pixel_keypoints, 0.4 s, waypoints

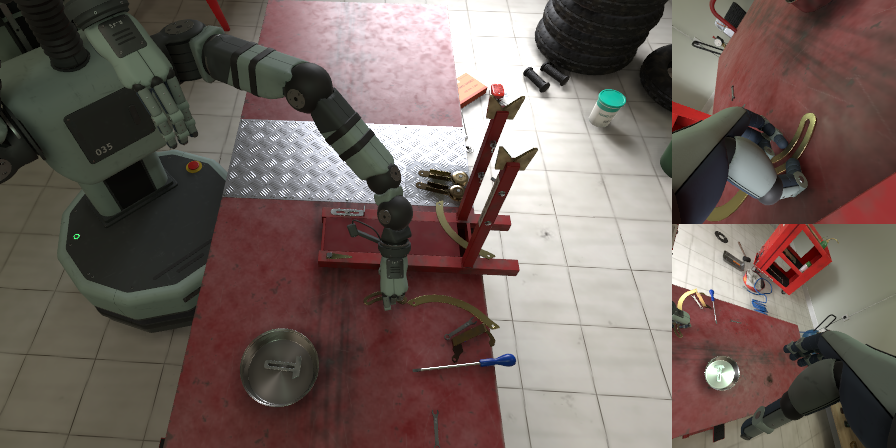R -208 -140 591, 0 56 83, 67 62 -42, 81, tips 13 -10 103, 18 89 104, 3 90 105, -11 90 102. L 108 157 1041, 0 56 83, -4 -83 56, 9, tips 15 -23 91, 15 -52 92, 5 -37 56, -8 -34 50. Camera 945, 0 -56 -83

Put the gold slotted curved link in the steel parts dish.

R297198500310299500353362500 L554566497548599495549612500t500497499i500504498m500500498r500499498
